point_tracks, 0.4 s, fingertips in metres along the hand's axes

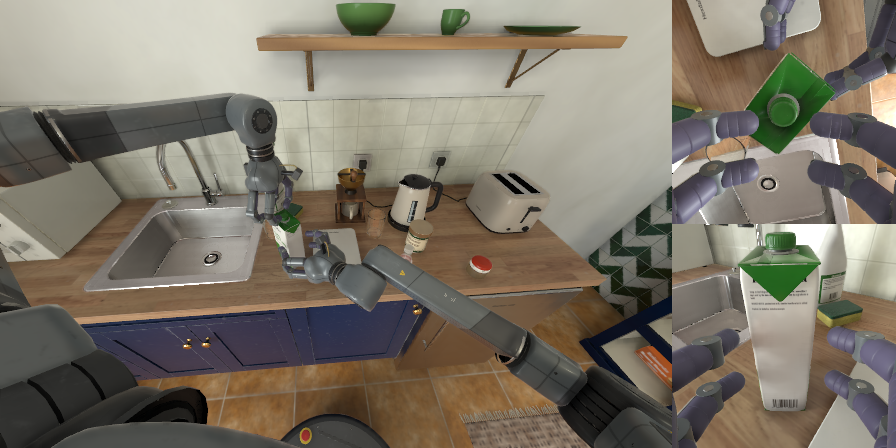R -114 72 681, -66 -26 71, 73 -46 51, 77, tips 22 -48 176, 22 48 175, -22 48 176, -22 -48 176. L -173 -28 647, 0 74 67, -20 66 -72, 38, tips 22 29 156, 22 -29 156, -22 -30 156, -22 30 156. Camera 610, 0 -74 -67
0: (321.8, 261.9, 0.596)
1: (284.1, 255.2, 0.656)
2: (310.1, 239.0, 0.706)
3 thumb: (0.022, -0.048, 0.176)
4 index: (0.022, 0.048, 0.175)
5 middle: (-0.022, 0.048, 0.176)
6 ring: (-0.022, -0.048, 0.176)
10: (266.3, 177.0, 0.567)
11: (271.0, 220.0, 0.626)
12: (278.8, 207.2, 0.668)
13 thumb: (0.022, 0.029, 0.156)
14 index: (0.022, -0.029, 0.156)
15 middle: (-0.022, -0.030, 0.156)
16 ring: (-0.022, 0.030, 0.156)

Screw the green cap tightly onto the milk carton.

0: (336.9, 265.6, 0.537)
1: (293.8, 257.8, 0.597)
2: (321.6, 239.8, 0.646)
3 thumb: (0.022, -0.049, 0.176)
5 middle: (-0.022, 0.049, 0.176)
6 ring: (-0.022, -0.049, 0.176)
10: (256.2, 163.3, 0.509)
11: (262.4, 212.1, 0.568)
12: (271.4, 198.8, 0.611)
13 thumb: (0.022, 0.028, 0.156)
15 middle: (-0.022, -0.028, 0.156)
16 ring: (-0.022, 0.029, 0.156)
